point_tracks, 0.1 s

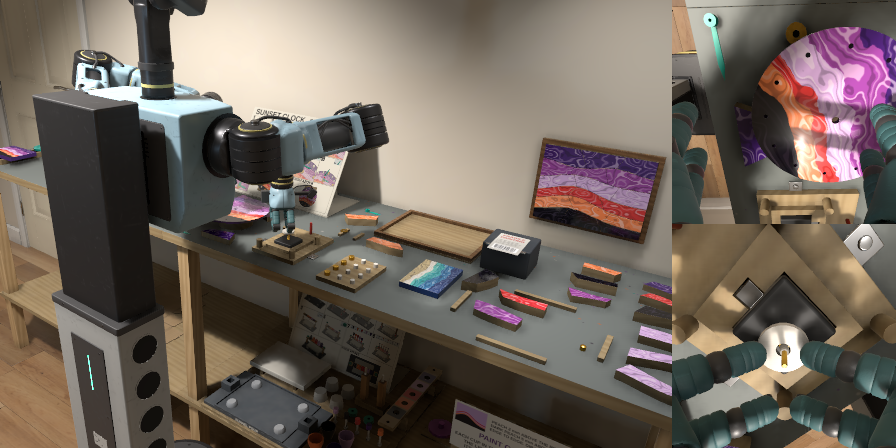R -144 27 1524, -4 93 37, 19 37 -91, 18, tips 19 -17 109, 19 17 109, -19 11 106, -19 -11 106. L -348 -111 1618, -4 93 37, 59 -28 76, 112, tips 19 66 131, 19 -66 131, -19 -66 131, -19 66 131. Base. Camera 649, 4 -93 -38
0: (280.8, 190.4, 1.479)
1: (280.1, 230.5, 1.541)
2: (281.6, 236.1, 1.507)
3: (0.019, -0.017, 0.109)
4: (0.019, 0.017, 0.109)
5: (-0.019, 0.011, 0.106)
6: (-0.019, -0.011, 0.106)
10: (209.5, 141.6, 1.574)
11: (228.4, 178.3, 1.668)
12: (193.0, 188.8, 1.568)
13: (0.019, 0.066, 0.131)
14: (0.019, -0.066, 0.131)
15: (-0.019, -0.066, 0.131)
16: (-0.019, 0.066, 0.131)
base: (0.000, 0.000, 0.000)

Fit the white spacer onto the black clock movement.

0: (280.8, 191.5, 1.480)
1: (280.4, 232.6, 1.536)
2: (281.3, 236.1, 1.515)
3: (0.019, -0.013, 0.107)
4: (0.019, 0.009, 0.104)
10: (209.5, 141.6, 1.574)
11: (228.5, 178.3, 1.668)
12: (193.1, 188.9, 1.568)
